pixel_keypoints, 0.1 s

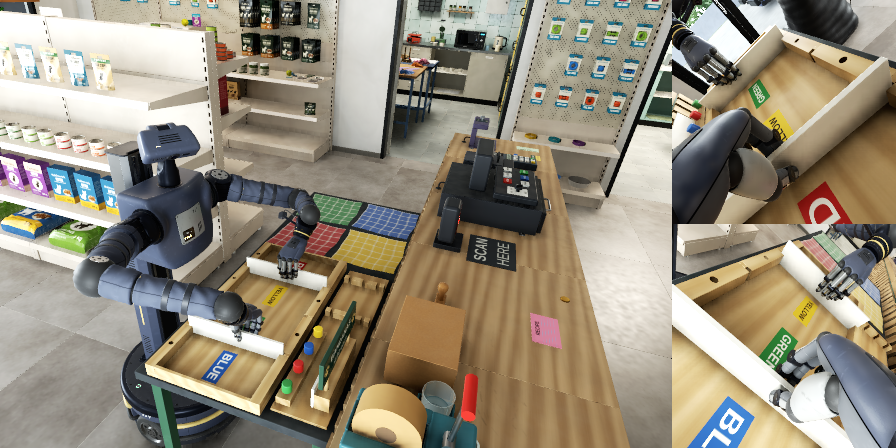R -266 310 1201, -9 86 51, 18 -49 85, 2, tips 17 38 124, 23 56 125, 5 54 124, -12 51 121, -27 51 109. L -174 173 1488, -11 91 41, 47 -32 82, 1, tips 17 -38 124, 22 -55 127, 4 -53 125, -13 -51 121, -27 -50 109. Base. Camera 929, 5 -87 -49

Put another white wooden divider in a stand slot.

R404615500403666503405661497t502521491i498489496m500496498r500498499l500500500 L451527500450572497448574503t501481492i498513495m500505498r501502500l500501500 B500500500
